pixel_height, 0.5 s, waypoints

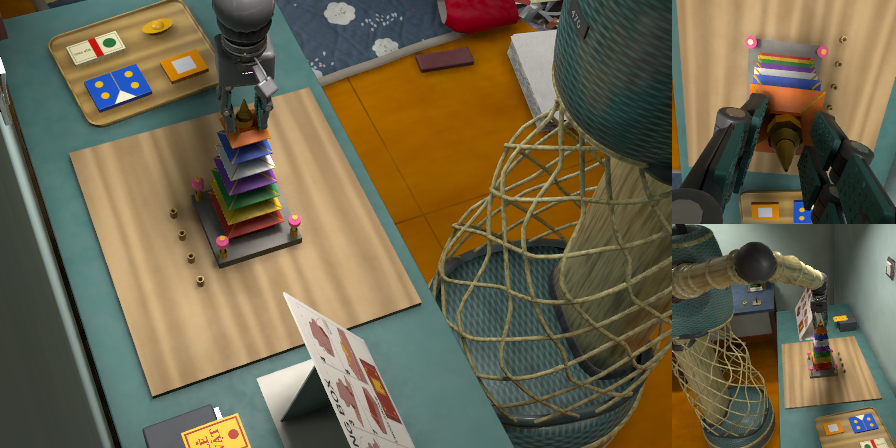R -62 1160 967, -1 100 -1, -98 -1 -21, 37. Camera 1478, 6 83 55, 100 -7 0

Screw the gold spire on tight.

R243111318502382501500
